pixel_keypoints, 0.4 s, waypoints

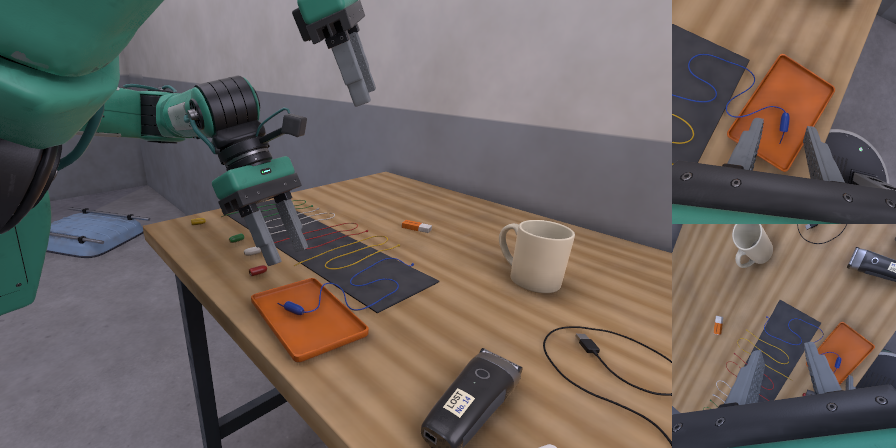R 34 -171 513, 38 81 44, -19 53 -82, 44. L -70 34 560, 38 92 7, -59 30 -75, 44. Camera 338, 0 -93 -38

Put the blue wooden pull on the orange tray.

done
